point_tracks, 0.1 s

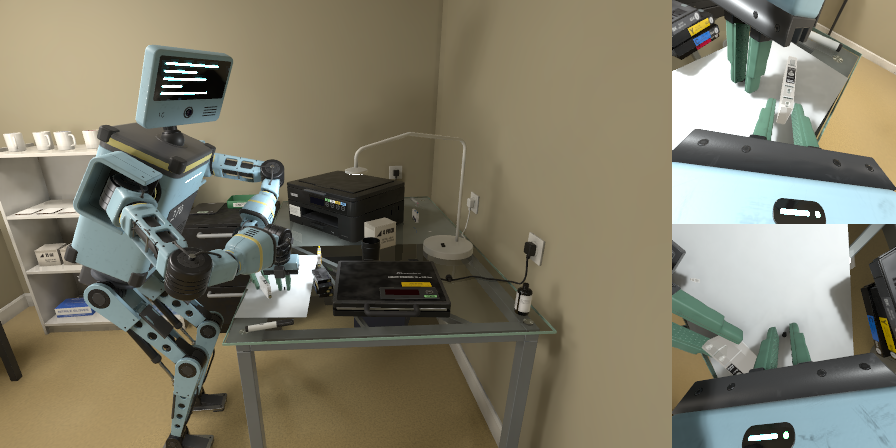R -173 209 1220, 3 82 57, 100 -2 -3, 17. L -249 203 1229, 43 72 -55, -88 20 -44, 24. Base. Camera 621, -3 -94 -34
0: (279.2, 258.0, 1.152)
1: (277.9, 285.4, 1.221)
2: (288.9, 285.3, 1.220)
10: (250.4, 255.7, 1.295)
11: (255.0, 284.7, 1.220)
12: (267.5, 281.2, 1.239)
base: (0.000, 0.000, 0.000)

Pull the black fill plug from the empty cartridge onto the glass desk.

0: (279.2, 257.9, 1.152)
1: (278.0, 285.4, 1.221)
2: (289.0, 285.2, 1.220)
10: (250.7, 255.7, 1.295)
11: (255.3, 284.7, 1.220)
12: (267.8, 281.2, 1.239)
